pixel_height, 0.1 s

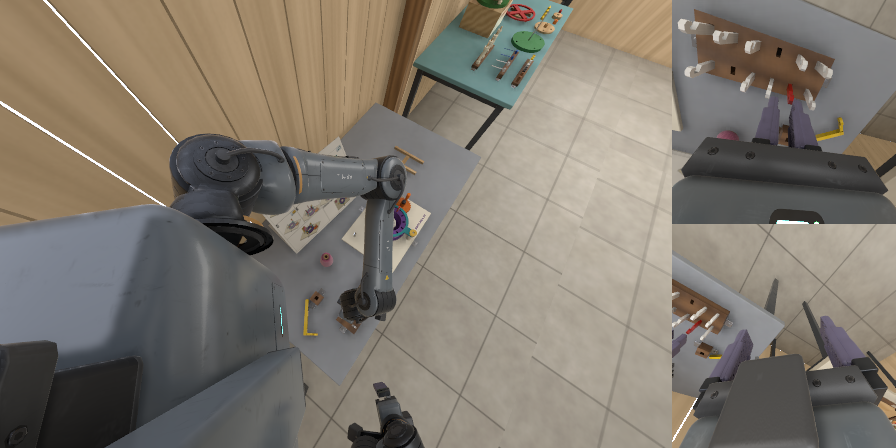R 126 734 -235, 0 100 0, 17 0 -98, 94. L 51 840 23, 1 100 0, -51 0 -86, 17. Base. Head 80 68. Camera 954, 0 93 37, 100 0 0

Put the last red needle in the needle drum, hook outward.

R383408220500500500500 L348309106500512500500 B500500500 E500500
